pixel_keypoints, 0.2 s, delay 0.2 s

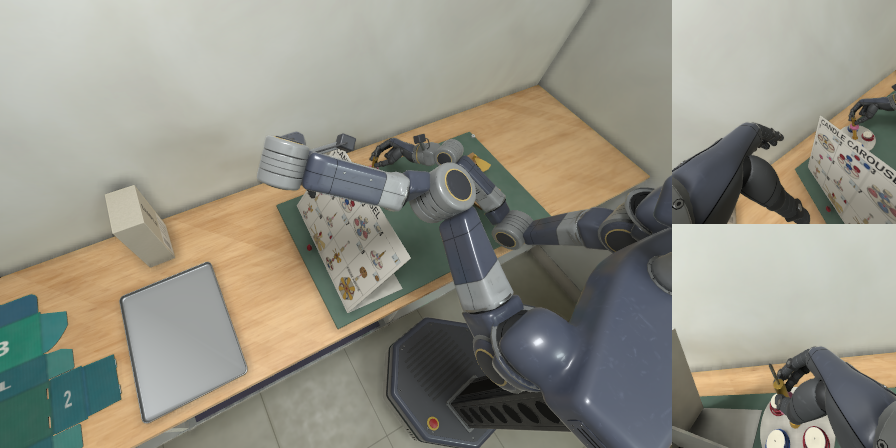R 132 -205 1098, -76 47 44, -24 -84 49, 8, tips 13 37 123, 25 59 125, 4 62 125, -10 42 56, -22 41 51. L -67 -117 723, 13 37 92, 27 88 -39, 96, tips 15 12 123, 21 -106 124, 4 -106 125, -13 -107 122, -28 -104 102. Base. Camera 981, 4 -51 -86

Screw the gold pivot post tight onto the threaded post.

R572384490539410503539404499t510527488i495483492m501481490r500501499l501499501 L455368500475452500463387500 B500500500
